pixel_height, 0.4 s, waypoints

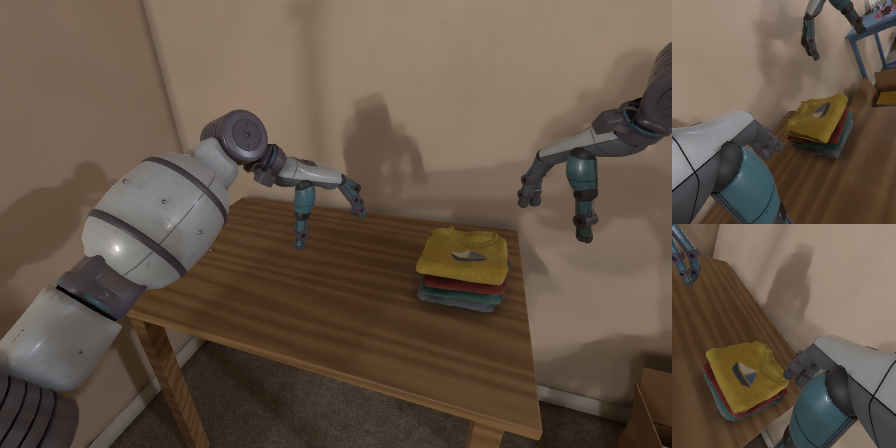R 360 288 535, 0 100 0, -19 0 98, 110, tips 21 -7 154, 30 123 154, 5 123 155. L -29 336 615, 15 98 10, -84 18 -51, 119, tips 22 14 152, 30 -130 153, 6 -130 154. Base. Camera 551, -3 48 88, 100 5 0

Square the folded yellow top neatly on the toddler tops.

done
